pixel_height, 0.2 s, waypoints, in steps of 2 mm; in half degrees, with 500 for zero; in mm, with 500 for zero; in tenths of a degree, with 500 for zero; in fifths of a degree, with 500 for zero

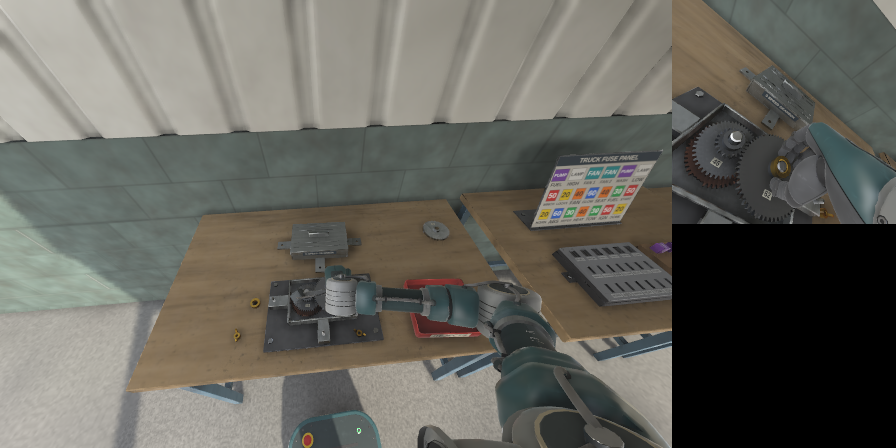R -12 662 332, 0 100 3, -8 -3 100, 30, tips 15 25 124, 21 71 126, 4 69 125, -12 65 122, -28 69 109. Base. Head -8 47. Camera 1568, 0 73 68, 100 0 0

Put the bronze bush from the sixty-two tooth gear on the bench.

R332288454500500500496t500505500i500500500m500502500r500492500l500491500 B500500500 E503500
